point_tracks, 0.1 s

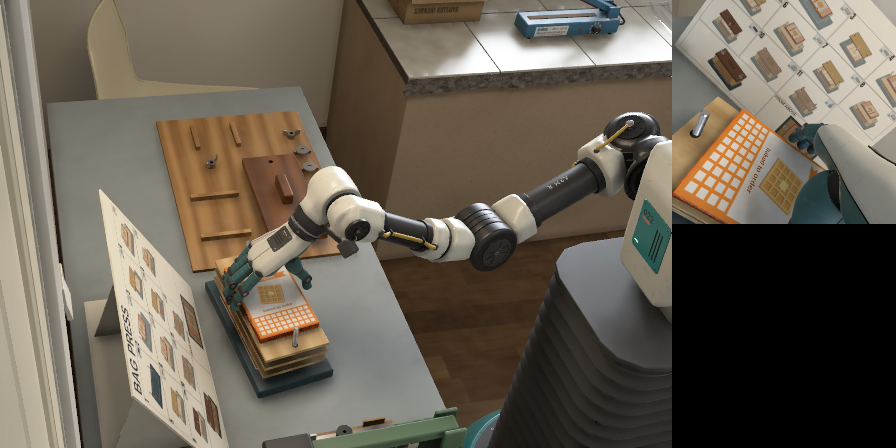R -114 124 1576, -12 73 67, -90 21 -39, 96, tips 15 -22 117, 21 116 118, 4 116 119, -13 117 116, -28 114 95. Base. Camera 1251, 12 -74 -67
0: (274.5, 245.0, 1.496)
1: (299.8, 286.6, 1.599)
2: (238.0, 302.7, 1.553)
3: (0.015, -0.022, 0.117)
4: (0.021, 0.116, 0.118)
5: (0.004, 0.116, 0.119)
6: (-0.013, 0.117, 0.116)
7: (-0.028, 0.114, 0.095)
base: (0.000, 0.000, 0.000)

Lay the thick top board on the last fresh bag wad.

0: (275.7, 231.1, 1.474)
1: (301.2, 274.2, 1.577)
2: (238.7, 290.1, 1.532)
7: (-0.028, 0.113, 0.095)
